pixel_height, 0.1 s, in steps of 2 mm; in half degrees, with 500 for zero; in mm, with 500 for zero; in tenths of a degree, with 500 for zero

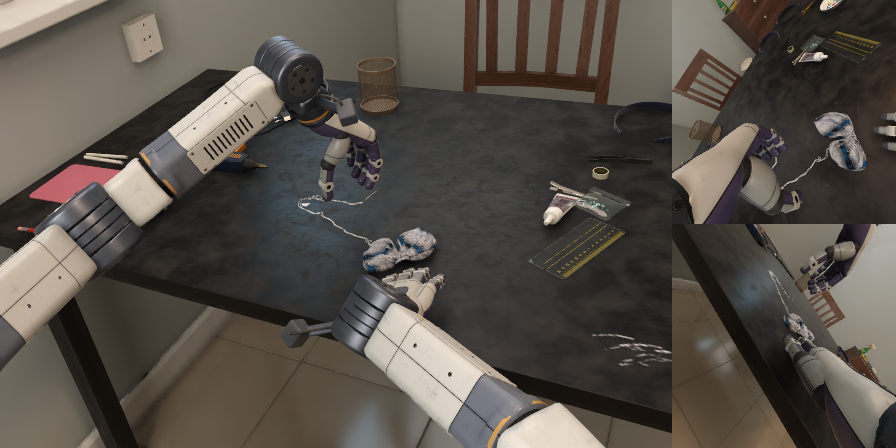R 25 645 658, 23 96 16, 7 -18 98, 30, tips 55 104 75, 27 144 97, 4 154 102, -18 145 97, -40 122 87. L -41 529 884, -17 98 -4, -77 -16 -62, 59, tips 15 -10 125, 21 -84 126, 4 -84 125, -13 -84 121, -27 -87 109. Base. Camera 1371, -6 56 83, 99 11 0

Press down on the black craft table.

R397341360501507500499t500500500i500499501m500500500r500500500l499502497 L336182421502481504501t500499500i500499500m500500500r500501500l500500500 B500500500
